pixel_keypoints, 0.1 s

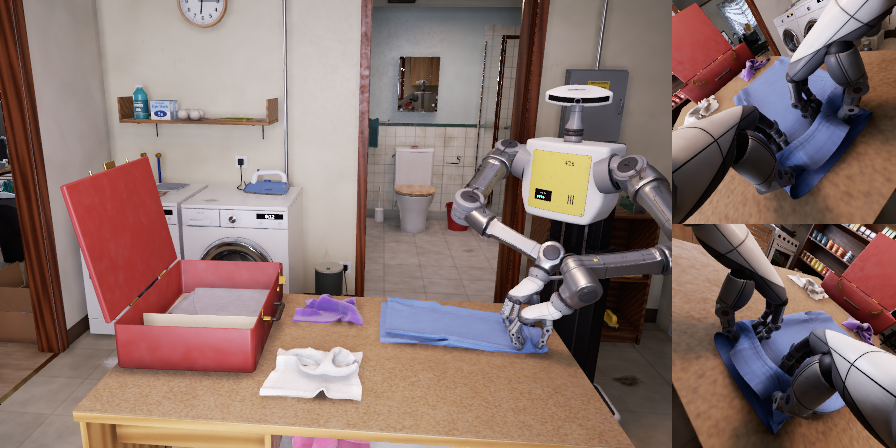R 560 307 1584, 2 98 19, -94 8 -34, 32, tips 15 30 133, 25 76 134, 7 81 134, -11 77 132. L 549 335 1485, 2 94 34, 91 12 -39, 30, tips 16 -32 133, 24 -74 134, 7 -82 135, -11 -77 132. Base. Camera 729, 1 -96 -27

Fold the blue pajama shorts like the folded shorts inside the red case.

R686596501687652498681654504t501520494i499490498m500491499r500497500 L697621500698678503688676497t500486496i499509498m500509499r500504500 B500500500
